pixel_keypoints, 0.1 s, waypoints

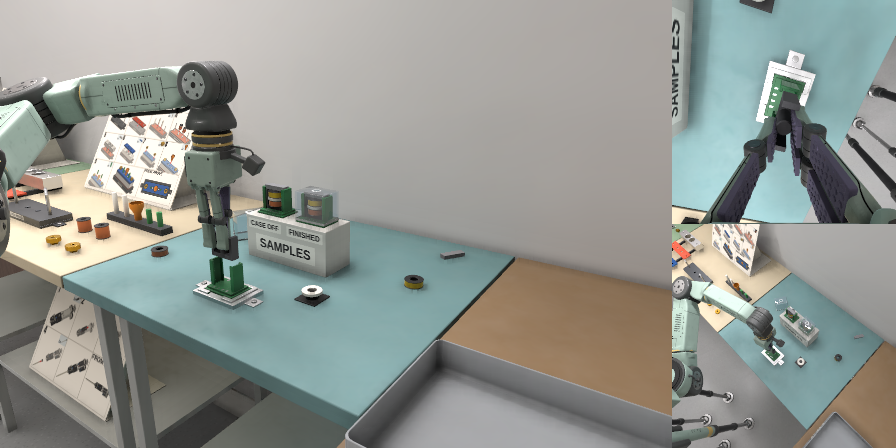R -193 20 844, 0 95 32, -34 30 -89, 14. Base. Camera 397, 0 -95 -32

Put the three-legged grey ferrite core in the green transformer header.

R379411499388513493381519507
